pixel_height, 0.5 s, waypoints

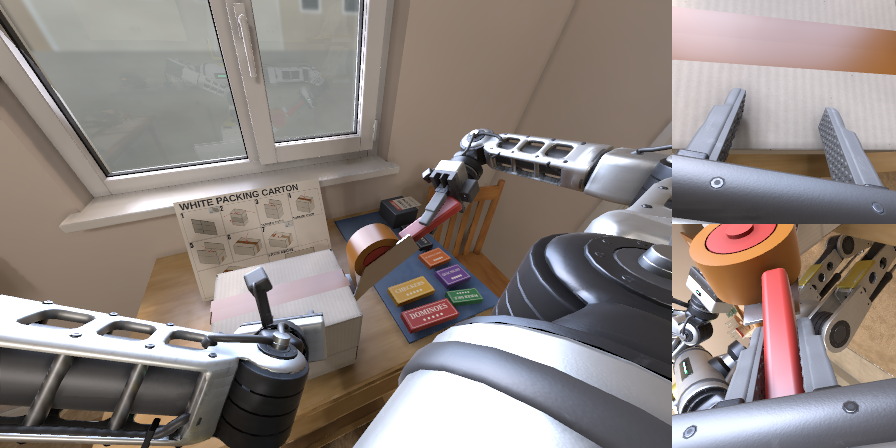R 189 281 360, -58 54 -61, 56 81 18, 22. L -79 371 204, -10 72 68, 99 0 14, 60. Base. Head -42 38. Camera 600, 0 62 79, 100 0 0

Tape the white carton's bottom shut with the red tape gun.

R406207371511500465479 L290321224499500499501 B500500500
